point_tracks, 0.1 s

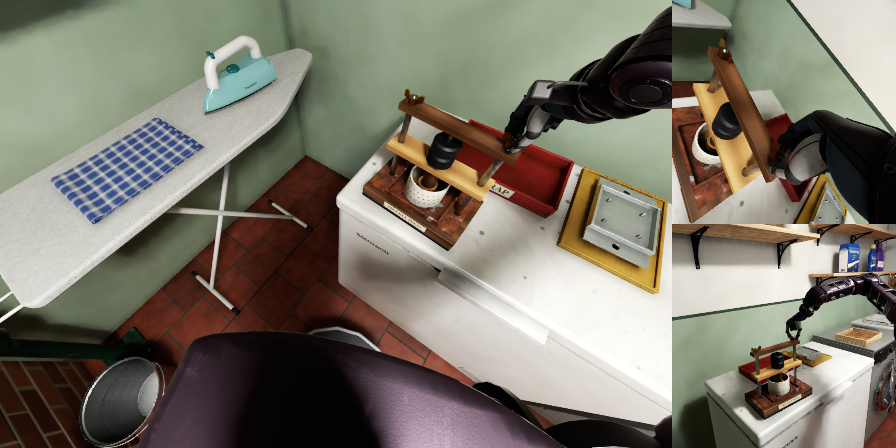R 293 -136 407, 1 50 87, 21 -85 48, 11, tips 14 26 104, 20 50 105, 5 49 105, -8 34 53, -18 33 48. Base. Head 15 60. Camera 553, 0 -49 -87
0: (574.6, 62.6, 0.303)
1: (515.0, 146.7, 0.399)
2: (512.5, 133.7, 0.414)
3: (0.014, 0.026, 0.104)
4: (0.020, 0.050, 0.105)
5: (0.005, 0.049, 0.105)
6: (-0.008, 0.034, 0.053)
7: (-0.018, 0.033, 0.048)
base: (0.000, 0.000, 0.000)
head: (0.269, 1.056)

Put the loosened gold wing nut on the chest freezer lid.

0: (576.1, 61.9, 0.301)
1: (517.3, 143.8, 0.401)
2: (511.6, 135.2, 0.411)
3: (0.014, 0.037, 0.101)
4: (0.019, 0.047, 0.104)
5: (0.005, 0.045, 0.104)
6: (-0.008, 0.034, 0.051)
7: (-0.017, 0.033, 0.047)
base: (0.000, 0.000, 0.001)
